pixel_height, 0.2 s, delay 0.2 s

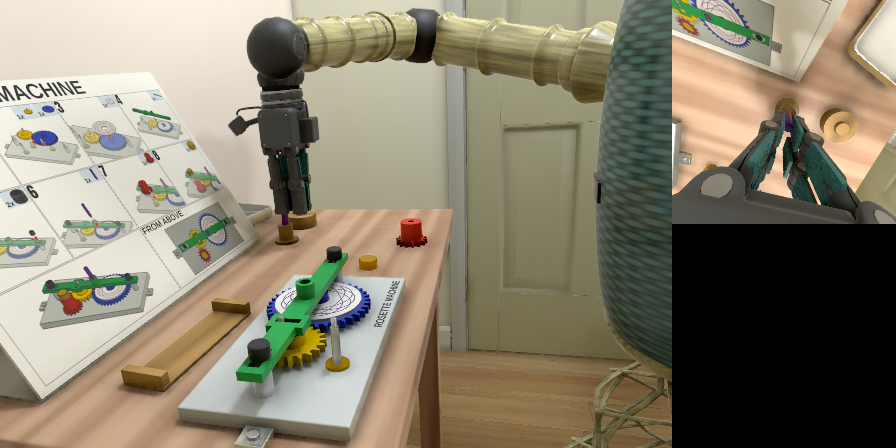R -85 201 805, 0 100 0, 26 0 97, 10. Camera 268, -2 29 96, 100 8 0

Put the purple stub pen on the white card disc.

R291192081500500500498
